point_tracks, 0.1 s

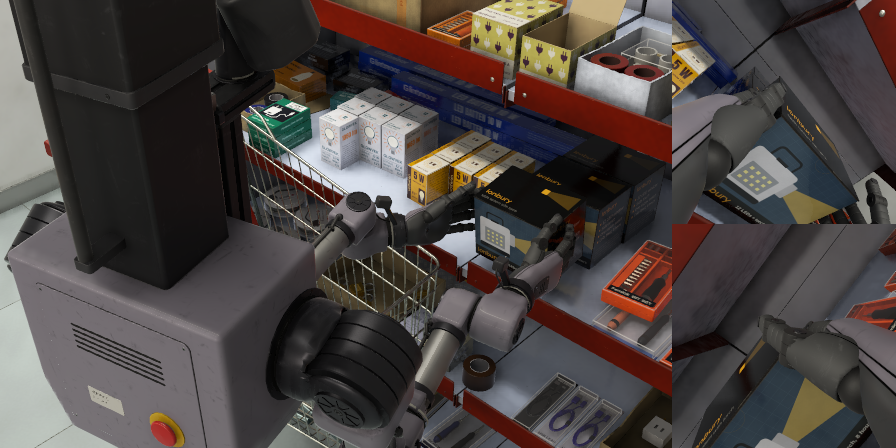R 331 21 1537, -14 -57 81, 99 -10 9, 24, tips 69 88 86, 28 123 114, 5 131 121, -18 124 115, -40 105 100. L 259 5 1569, 86 27 -42, -50 52 -69, 29, tips 55 -104 74, 30 -143 97, 5 -153 102, -20 -144 98, -44 -122 85. Base. Camera 1417, -3 -82 -57
0: (547.4, 278.1, 1.440)
1: (512.3, 236.6, 1.535)
2: (536.8, 233.9, 1.539)
3: (0.069, 0.088, 0.086)
4: (0.028, 0.123, 0.114)
5: (0.005, 0.131, 0.121)
6: (-0.018, 0.124, 0.115)
7: (-0.040, 0.105, 0.100)
10: (419.3, 208.1, 1.620)
11: (474.8, 233.2, 1.552)
12: (485.6, 218.6, 1.586)
13: (0.055, -0.104, 0.074)
14: (0.030, -0.143, 0.097)
15: (0.005, -0.153, 0.102)
16: (-0.020, -0.144, 0.098)
17: (-0.044, -0.122, 0.085)
base: (0.000, 0.000, 0.000)

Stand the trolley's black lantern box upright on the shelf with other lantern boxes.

0: (548.3, 275.5, 1.444)
1: (515.7, 234.2, 1.539)
2: (531.8, 232.2, 1.542)
4: (0.028, 0.119, 0.116)
5: (0.005, 0.120, 0.126)
6: (-0.018, 0.118, 0.118)
7: (-0.040, 0.104, 0.100)
10: (424.5, 208.5, 1.618)
11: (480.4, 232.3, 1.551)
12: (488.6, 222.4, 1.574)
14: (0.030, -0.142, 0.097)
15: (0.005, -0.137, 0.117)
16: (-0.020, -0.144, 0.100)
